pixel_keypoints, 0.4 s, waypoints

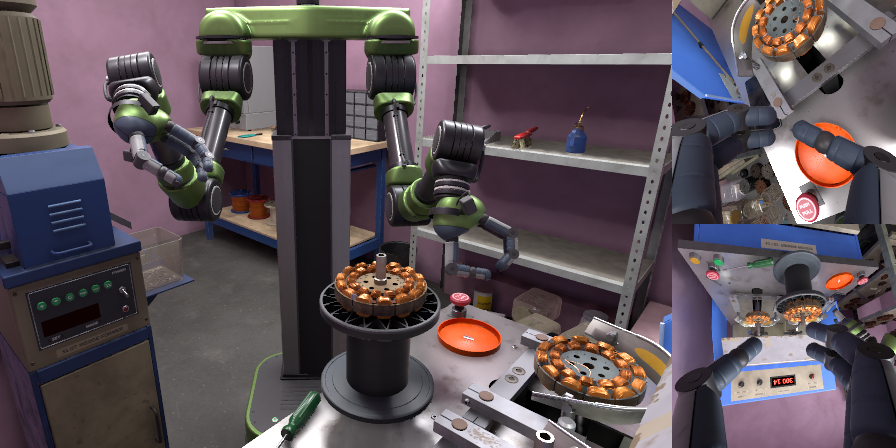R -228 -79 724, 69 70 -15, 48 -30 83, 43, tips 0 -31 145, 12 29 146, -12 29 146. L 264 83 767, 51 83 -22, -85 52 1, 14, tips 0 16 129, 12 -15 130, -12 -14 130. Camera 480, 0 -94 -33

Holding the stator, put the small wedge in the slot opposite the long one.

R304345500336430497368417503t500500500i500500500m500500500 L622503488639609517656596534t500500500i500500500m500500500
